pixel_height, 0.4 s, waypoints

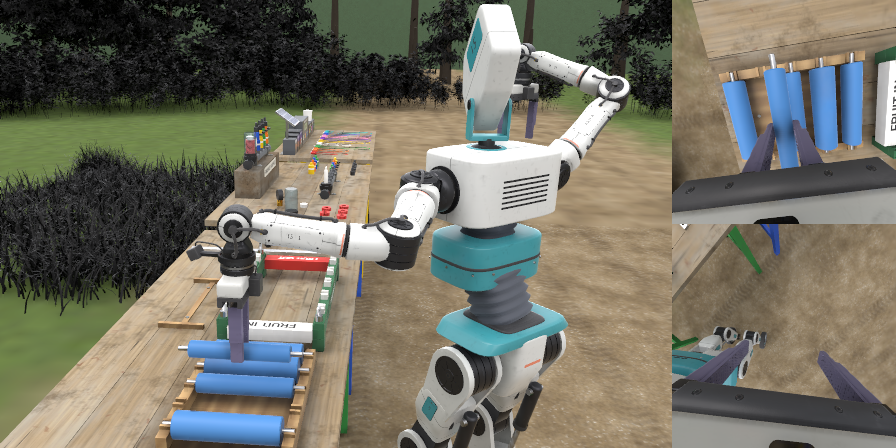R 586 294 1949, 0 100 0, 83 0 56, 128. L -179 584 1049, 0 100 -1, 8 1 100, 33. Base. Camera 721, 0 29 96, 100 -1 0

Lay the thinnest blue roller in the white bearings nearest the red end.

R514135427500500500500 L257304159501500500467 B500500500
